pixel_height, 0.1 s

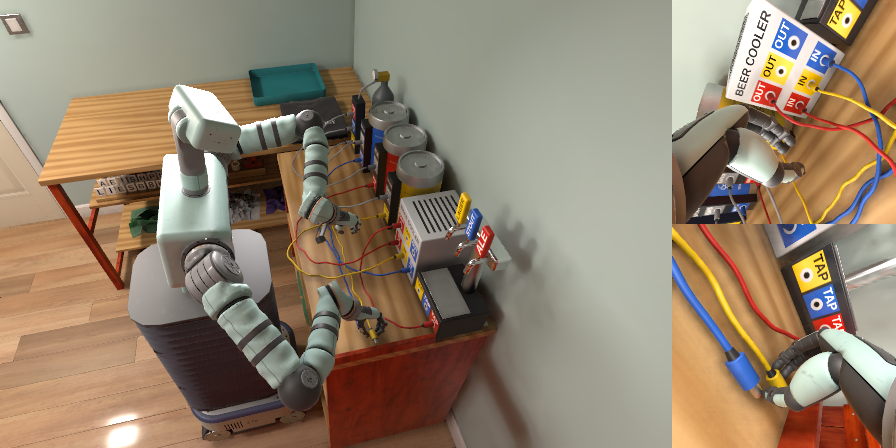R 98 1100 612, 15 94 -29, 95 -7 29, 20, tips 12 23 104, 20 55 105, 5 56 105. L 28 961 889, -1 95 32, -98 6 -21, 21, tips 13 -23 104, 20 -56 105, 5 -56 105. Base. Camera 1114, -1 72 69, 100 1 0

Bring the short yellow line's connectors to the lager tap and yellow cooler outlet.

R371332011500500500480t501505500i500495500m500495500 L346230153500500500499t500500500m500500500 B500500500
